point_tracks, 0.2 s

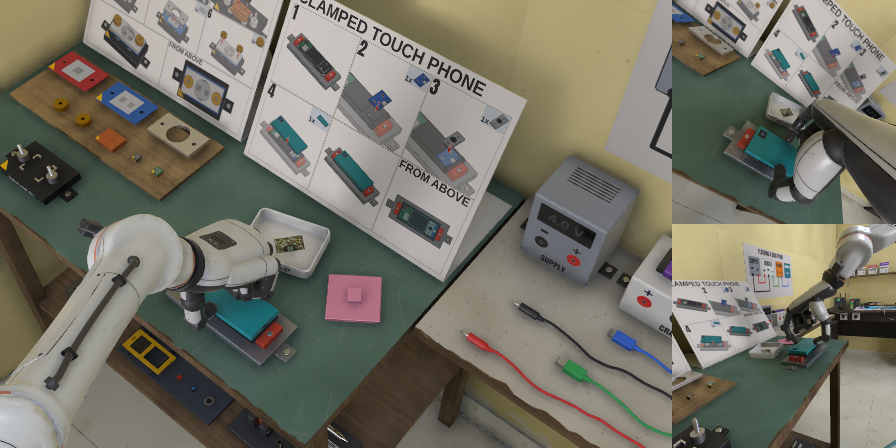R -153 106 1205, 0 62 78, 64 -60 48, 30, tips 23 32 157, 23 102 160, 9 64 89, -14 61 79, -31 59 72. Camera 1050, 0 -62 -78
0: (218.6, 246.5, 1.111)
1: (215.2, 308.7, 1.193)
2: (239.6, 286.1, 1.217)
3: (0.023, 0.032, 0.157)
4: (0.023, 0.102, 0.160)
5: (0.009, 0.064, 0.089)
6: (-0.014, 0.061, 0.079)
7: (-0.031, 0.059, 0.072)

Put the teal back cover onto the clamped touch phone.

0: (217.9, 244.7, 1.106)
1: (218.3, 303.7, 1.192)
2: (235.2, 288.1, 1.208)
3: (0.023, 0.036, 0.156)
4: (0.022, 0.099, 0.159)
